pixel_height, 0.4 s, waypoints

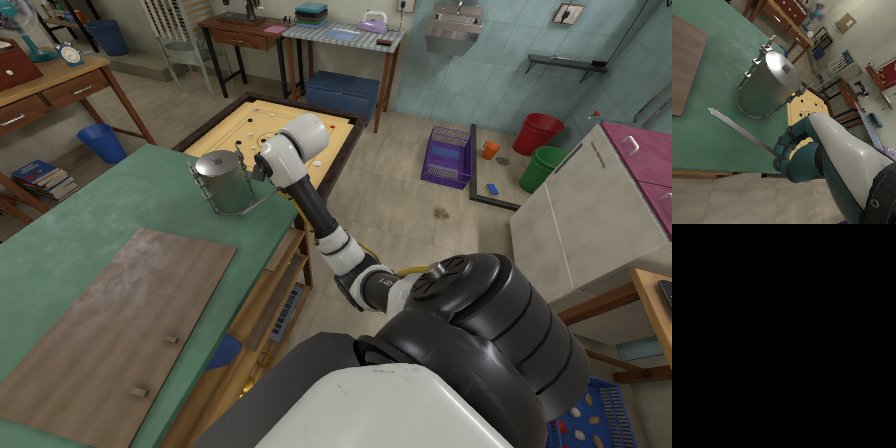R -130 450 480, 4 99 10, -74 -4 67, 5, tips 15 36 125, 24 56 125, 7 56 126, -10 42 60, -22 40 55. Base. Camera 586, 2 79 62, 100 -3 0

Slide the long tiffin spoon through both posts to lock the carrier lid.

R279129210517510483495t501505499i499497499m500497499r500499501l500500500 B500500500
